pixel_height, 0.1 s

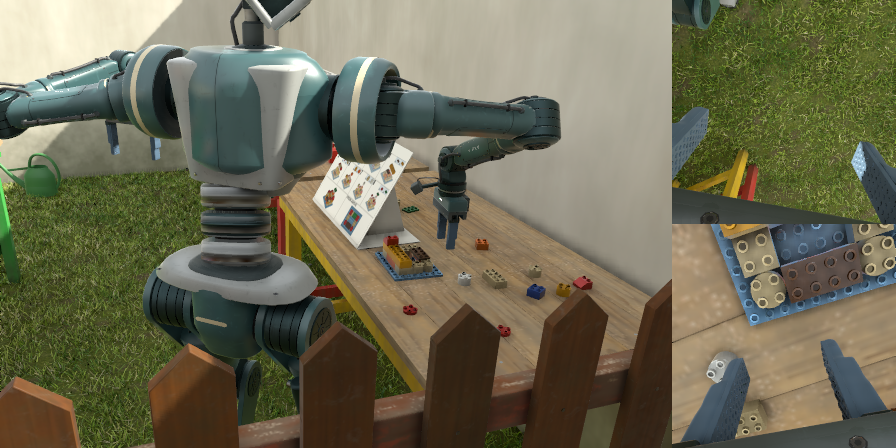R 286 565 1317, -1 100 1, -18 -1 98, 56. L -484 370 1368, 0 100 0, -93 0 35, 110. Base. Camera 653, 1 37 93, 100 -2 0

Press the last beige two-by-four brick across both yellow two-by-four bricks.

R456243082499543500500 L134151283
